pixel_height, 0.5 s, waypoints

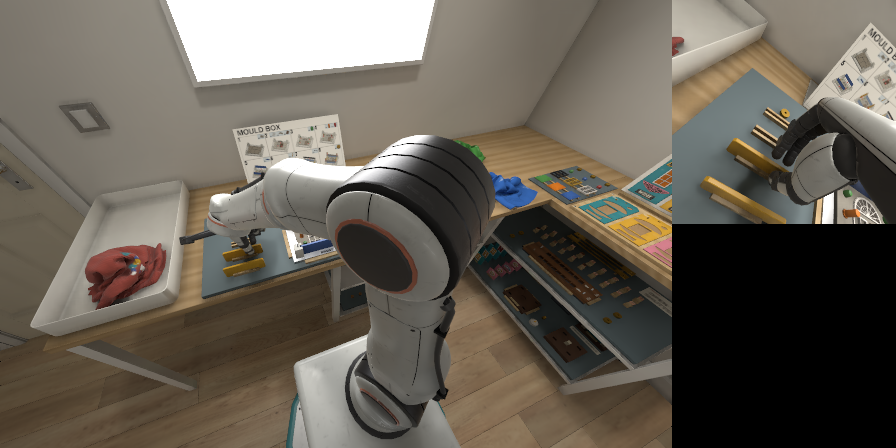R -281 605 465, 1 100 0, -33 0 94, 17, tips 22 47 177, 33 86 178, 9 86 178, -14 57 93, -31 56 85. Base. Camera 669, 0 73 68, 100 0 0

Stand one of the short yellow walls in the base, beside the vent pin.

R249245061500500500489t500506500i500494500m500495500r500500499l500500500 B500500500
